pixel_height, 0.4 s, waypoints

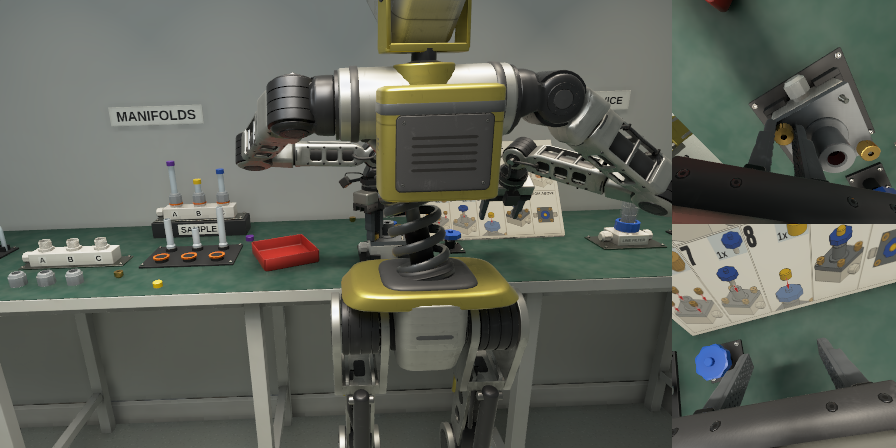R 424 346 1146, 1 85 52, 100 0 -1, 76. L 88 376 1097, 0 100 0, 69 0 72, 21. Base. Camera 451, -1 30 95, 100 3 0

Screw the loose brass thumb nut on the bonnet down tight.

R498213105 L373233074500610500493 B500500500
